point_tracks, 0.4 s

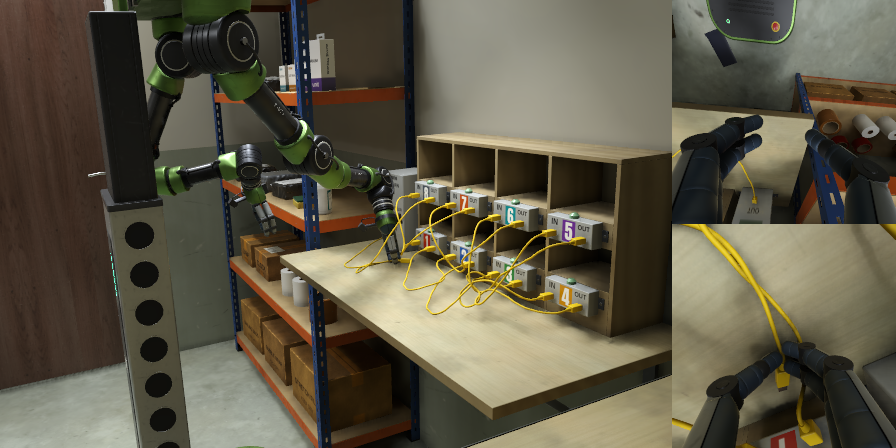R 175 101 1787, 23 93 30, -1 -30 95, 0, tips 0 -10 146, 12 6 147, -12 6 146. L -213 13 1820, 28 91 32, -42 -19 89, 46, tips 0 32 145, 12 -31 147, -12 -31 147. Base. Camera 1402, -5 -97 -23
0: (385.1, 219.4, 1.752)
1: (393.6, 257.7, 1.778)
2: (392.9, 255.4, 1.797)
3: (0.000, -0.010, 0.146)
4: (0.012, 0.006, 0.147)
5: (-0.012, 0.006, 0.146)
10: (252.6, 190.9, 1.781)
11: (262.0, 225.1, 1.849)
12: (268.7, 229.3, 1.790)
13: (0.000, 0.032, 0.145)
14: (0.012, -0.031, 0.147)
15: (-0.012, -0.031, 0.147)
base: (0.000, 0.000, 0.000)

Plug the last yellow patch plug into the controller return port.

0: (383.5, 218.0, 1.742)
1: (392.1, 256.6, 1.767)
2: (391.4, 254.2, 1.787)
3: (0.000, -0.002, 0.143)
4: (0.012, 0.000, 0.145)
5: (-0.012, 0.002, 0.145)
10: (252.7, 190.9, 1.781)
11: (262.0, 225.1, 1.849)
12: (268.8, 229.3, 1.790)
13: (0.000, 0.031, 0.145)
15: (-0.012, -0.032, 0.147)
